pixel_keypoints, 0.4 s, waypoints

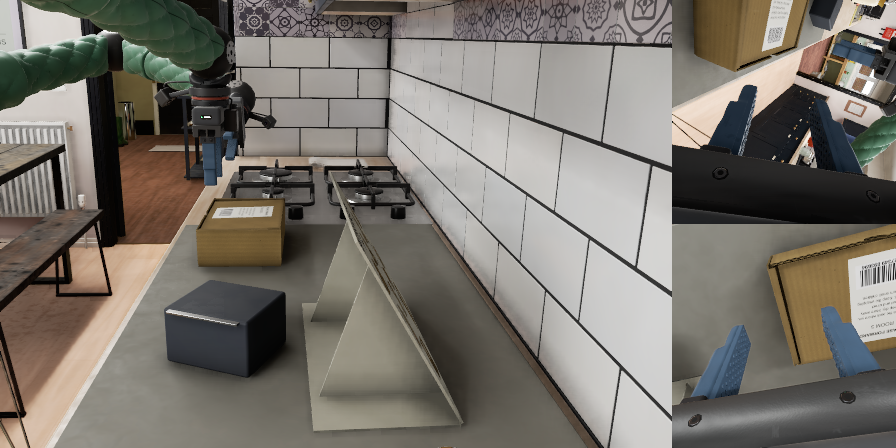R -216 -87 1132, -1 96 28, -4 -28 96, 60. L -236 -174 1421, 3 65 -76, 3 -76 -65, 44. Base. Camera 414, 1 -96 -28

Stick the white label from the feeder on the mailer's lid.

R375322498374432498381418498 L398340500392363500394400500 B500500500
